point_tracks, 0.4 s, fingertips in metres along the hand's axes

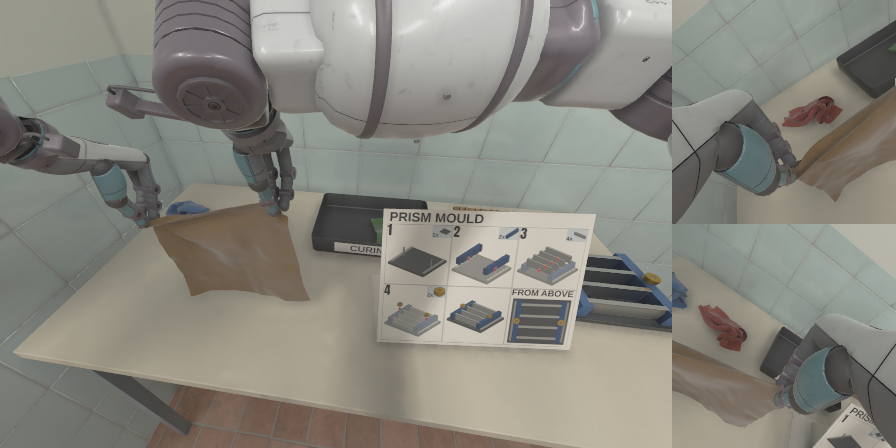R -105 -38 444, 0 77 64, 12 -64 76, 0, tips 20 49 154, 25 67 156, 5 61 153. L -357 -20 494, 0 77 64, -10 64 -76, 0, tips 21 -46 154, 30 -65 155, 6 -60 154. Base. Head 6 40. Camera 589, 0 -77 -64
0: (259.3, 129.5, 0.367)
1: (270.5, 204.0, 0.436)
2: (274.1, 197.2, 0.451)
3 thumb: (0.020, 0.049, 0.154)
4 index: (0.025, 0.067, 0.156)
5 middle: (0.005, 0.061, 0.153)
10: (108.9, 152.1, 0.417)
11: (140.5, 215.7, 0.486)
12: (147.5, 209.2, 0.501)
13 thumb: (0.021, -0.046, 0.154)
14 index: (0.030, -0.065, 0.155)
15 middle: (0.006, -0.060, 0.154)
base: (0.000, 0.000, 0.000)
head: (0.098, 0.699)

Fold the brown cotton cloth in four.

0: (253.2, 154.6, 0.383)
1: (265.0, 222.5, 0.453)
2: (268.7, 215.2, 0.468)
3 thumb: (0.025, 0.080, 0.141)
4 index: (0.028, 0.046, 0.146)
5 middle: (0.006, 0.054, 0.150)
10: (107.6, 173.0, 0.433)
11: (138.5, 231.8, 0.502)
12: (145.4, 224.9, 0.517)
13 thumb: (0.024, -0.076, 0.142)
14 index: (0.029, -0.047, 0.147)
15 middle: (0.007, -0.052, 0.150)
